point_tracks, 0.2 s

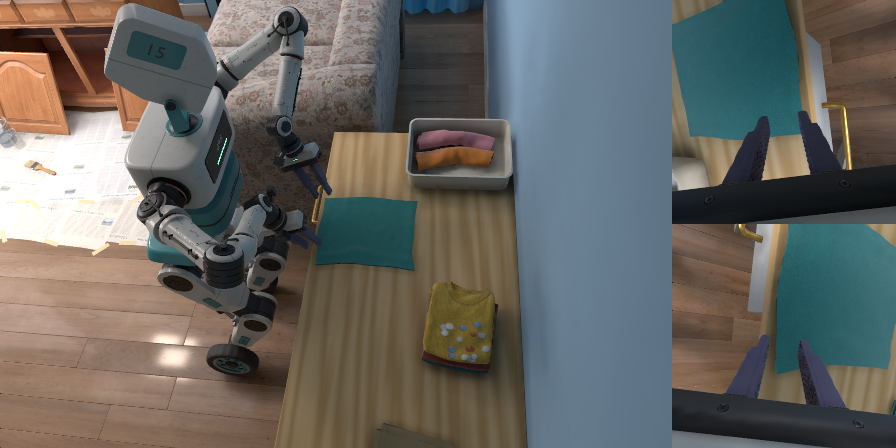R -73 57 1782, 53 39 76, 85 -20 -49, 38. L -44 -100 1871, 47 71 52, -85 20 48, 38. Base. Camera 1493, -11 -60 -79
0: (287.1, 226.6, 1.691)
1: (302.6, 243.7, 1.796)
2: (318.6, 240.1, 1.768)
10: (301.8, 162.0, 1.808)
11: (313.2, 193.3, 1.885)
12: (328.7, 189.0, 1.857)
base: (0.000, 0.000, 0.000)

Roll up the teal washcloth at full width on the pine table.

0: (286.5, 227.6, 1.694)
1: (301.1, 244.8, 1.802)
2: (320.0, 240.3, 1.767)
10: (300.9, 163.8, 1.814)
11: (311.8, 195.2, 1.892)
12: (329.0, 190.3, 1.860)
